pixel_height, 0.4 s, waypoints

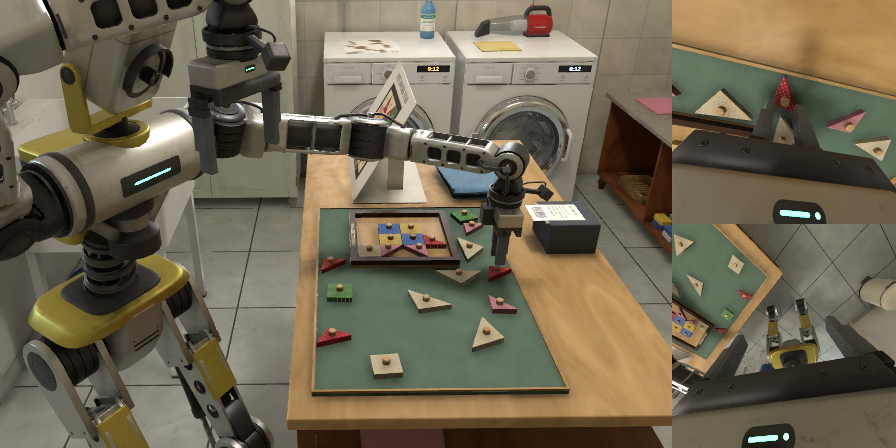R -123 305 770, 0 100 0, -56 0 -83, 110. L 331 685 1131, 0 100 0, 0 0 -100, 25. Base. Camera 743, 0 48 88, 100 1 0

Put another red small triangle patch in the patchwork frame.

R241147438 L497264034 B500500500
